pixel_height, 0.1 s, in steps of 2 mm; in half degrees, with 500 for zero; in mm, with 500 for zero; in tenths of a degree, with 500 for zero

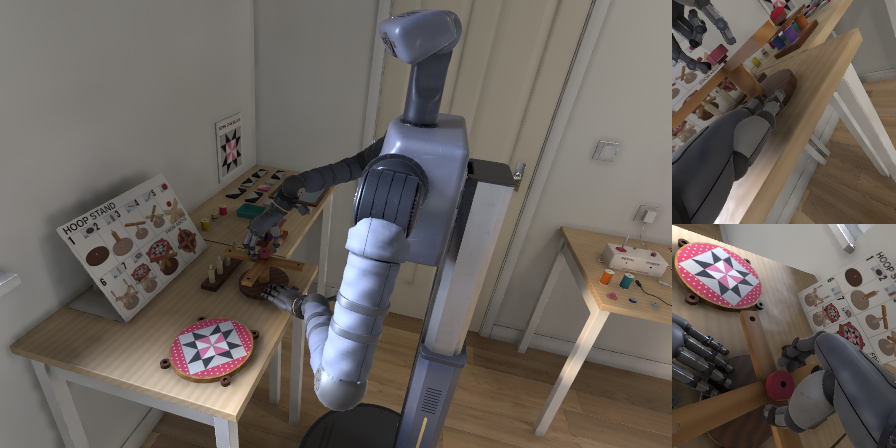R -167 672 1026, 0 100 1, -85 1 -53, 51, tips 15 13 124, 23 79 125, 6 80 125, -10 41 65, -22 39 59. L -77 824 918, -18 95 25, 55 30 -78, 29, tips 56 -104 74, 27 -143 97, 4 -153 102, -18 -145 98, -40 -124 84. Base. Camera 1650, 4 48 88, 100 -8 0

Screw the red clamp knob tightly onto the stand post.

R263250490499456500501t500500500i500500500m500501500r500500500l500500501 L288316410497500498486t500500500i500501500m501509510r500501502l500499499 B500500500
